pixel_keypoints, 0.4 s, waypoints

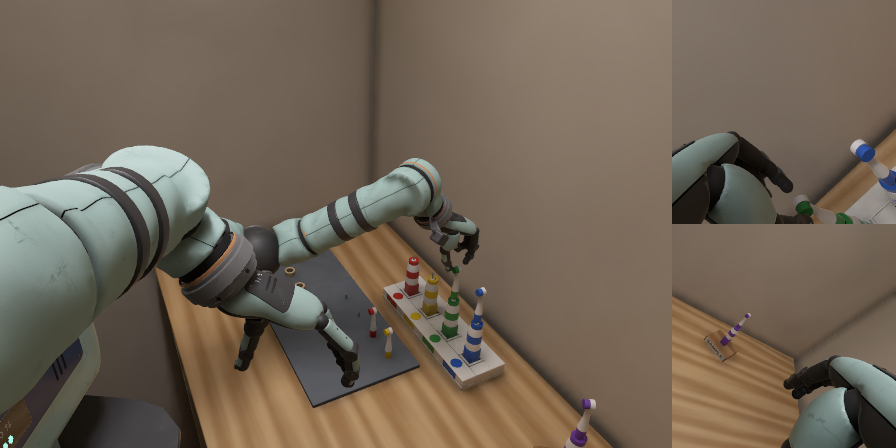R -39 131 501, 1 84 54, 99 4 -9, 81, tips 13 -10 103, 18 89 104, 3 90 105. L 218 69 962, 4 84 54, -89 28 -36, 14, tips 13 -21 104, 13 -58 105, 6 -37 59. Base. Camera 1586, -2 -84 -54

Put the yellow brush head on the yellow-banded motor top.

R449554499405703500511714499 L590479480578570483593563481t500500500i500501500m500500503 B500500500
